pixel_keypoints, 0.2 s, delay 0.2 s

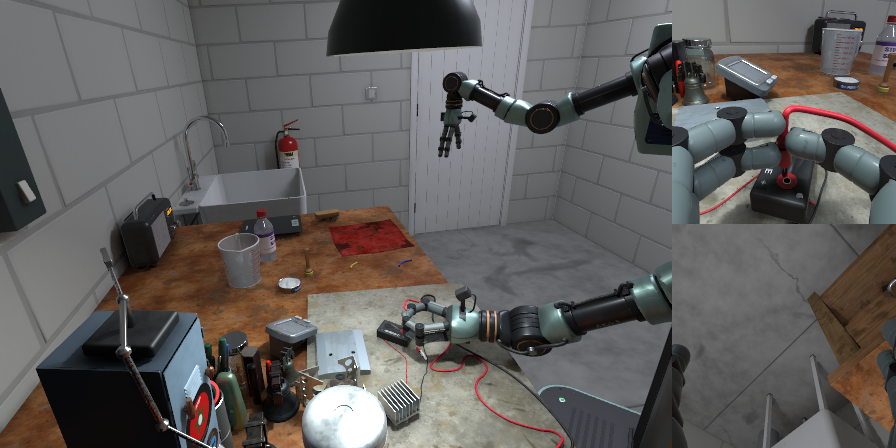R 432 -280 1430, 6 92 39, -60 34 -72, 126, tips 0 -75 146, 12 74 147, -12 74 147. L 134 189 778, -95 -3 31, 30 -38 88, 0, tips 0 9 129, 12 -7 130, -12 -9 130. Camera 1410, -6 -92 -39

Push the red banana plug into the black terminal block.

R615338500621381500606393500 L625646506564634502564639509t500485490i500511493m500513493
